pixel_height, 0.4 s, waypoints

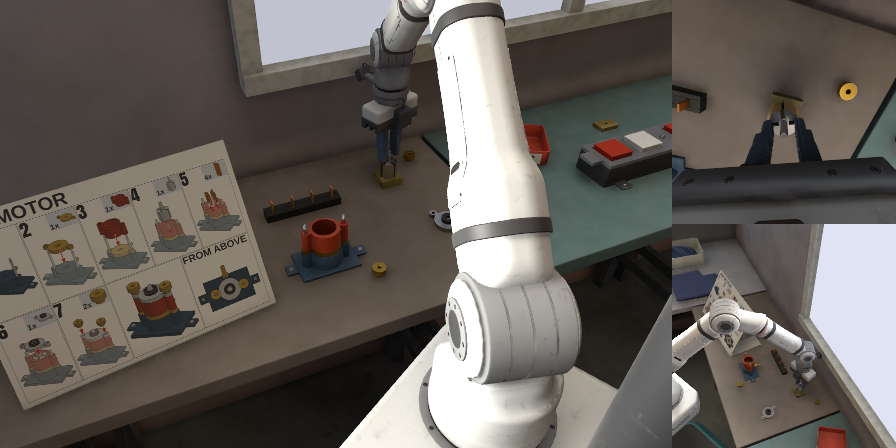R 93 623 956, 0 100 0, 75 0 66, 24. Camera 698, -2 65 76, 100 3 0

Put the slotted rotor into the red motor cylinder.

R388152073500500500476
